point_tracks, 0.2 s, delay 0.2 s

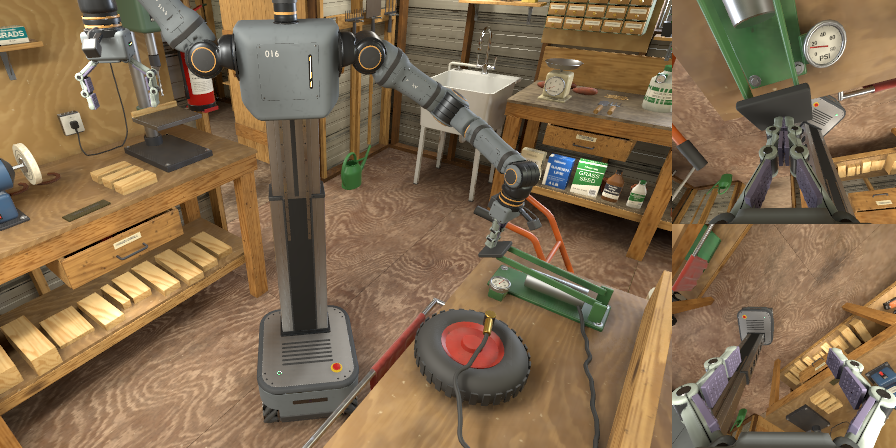R -429 -238 875, 1 85 53, -99 7 -9, 106. L 446 50 1231, -10 76 64, -81 32 -50, 0. Camera 814, -1 -85 -53
0: (107.6, 43.4, 0.811)
1: (156.5, 105.1, 0.881)
2: (92.4, 107.6, 0.870)
10: (505.6, 207.7, 1.154)
11: (488.6, 241.7, 1.226)
12: (493.0, 239.3, 1.236)

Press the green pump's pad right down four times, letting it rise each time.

0: (107.8, 43.6, 0.811)
1: (156.7, 105.3, 0.881)
2: (92.5, 107.8, 0.869)
10: (503.3, 214.7, 1.167)
11: (486.5, 247.9, 1.239)
12: (490.8, 245.5, 1.249)
